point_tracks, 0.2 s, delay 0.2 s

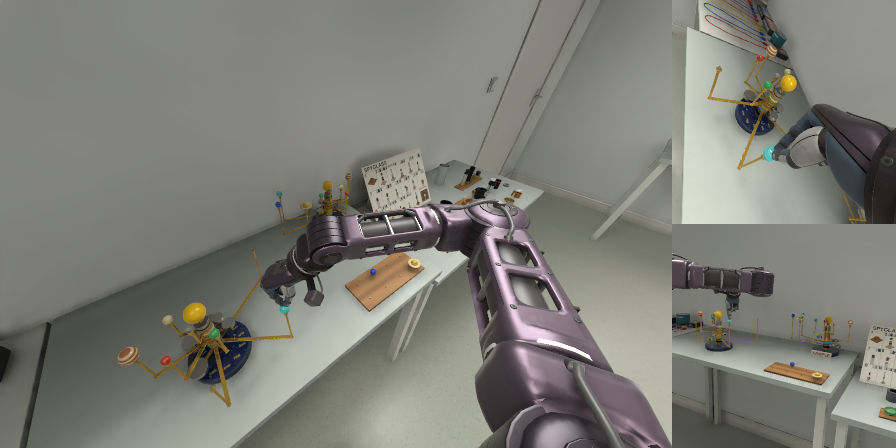R -110 162 476, 0 78 63, -99 -9 12, 0, tips 12 33 105, 14 42 105, 6 36 62, -8 34 55, -18 33 49. Base. Camera 636, 0 -78 -63
0: (271.7, 262.1, 0.400)
1: (286.6, 301.5, 0.474)
2: (277.4, 300.1, 0.477)
3: (0.012, 0.033, 0.105)
4: (0.014, 0.042, 0.105)
5: (0.006, 0.036, 0.062)
6: (-0.008, 0.034, 0.055)
7: (-0.018, 0.033, 0.049)
base: (0.000, 0.000, 0.000)

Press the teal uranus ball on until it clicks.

0: (272.0, 262.6, 0.401)
1: (286.8, 301.8, 0.475)
2: (277.6, 300.5, 0.478)
3: (0.013, 0.038, 0.103)
4: (0.014, 0.039, 0.104)
5: (0.006, 0.036, 0.059)
6: (-0.008, 0.034, 0.052)
7: (-0.018, 0.033, 0.047)
